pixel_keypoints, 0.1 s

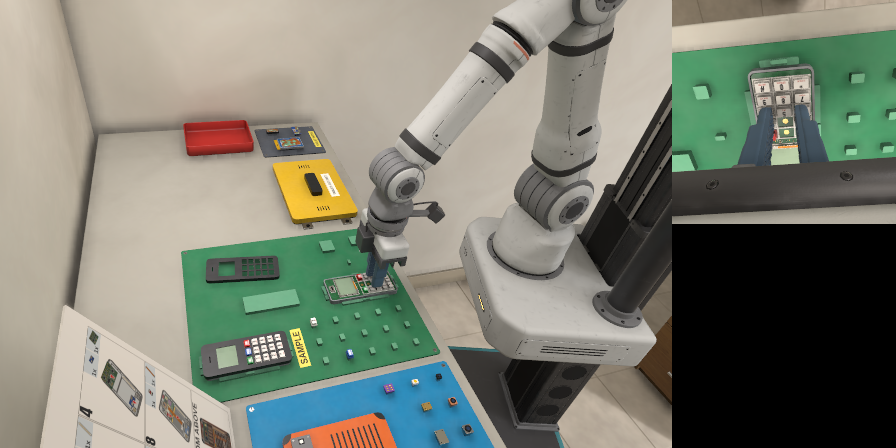R 72 96 880, -10 77 63, 29 63 -73, 19. Camera 645, 9 -78 -62

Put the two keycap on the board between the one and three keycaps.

R546498491532560495540586488
